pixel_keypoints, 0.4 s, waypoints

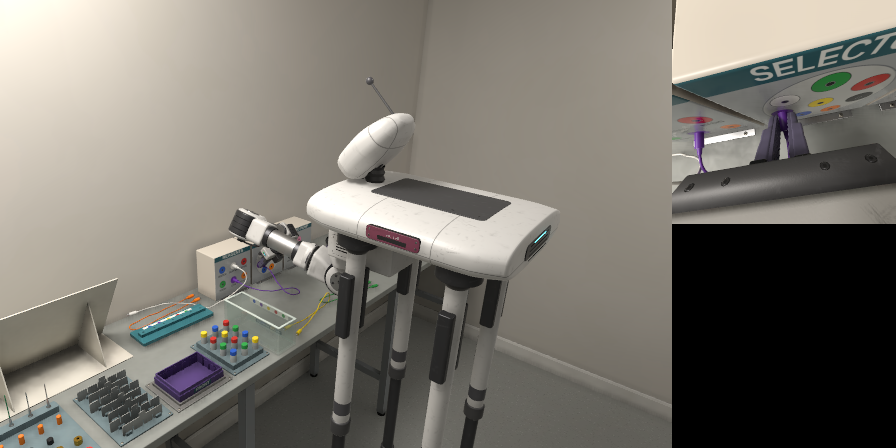R -305 165 2001, -54 57 62, 61 -24 75, 12. Base. Camera 966, 6 -93 -35

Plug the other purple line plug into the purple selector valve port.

R440535499423560497430555502 B500500500
